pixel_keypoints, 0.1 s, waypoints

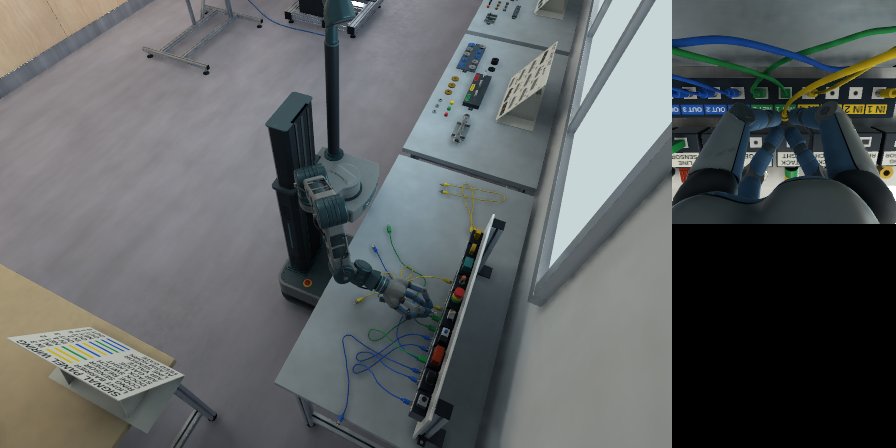R 312 292 1370, 88 47 -4, 45 -86 -22, 13, tips 0 -18 157, 21 0 157, 0 15 155, -12 0 155. Base. Camera 1385, -1 -59 -81

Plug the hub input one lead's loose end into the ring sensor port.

R560601504590631503592622505t500504498i493500497m500500500r499500500 B500500500
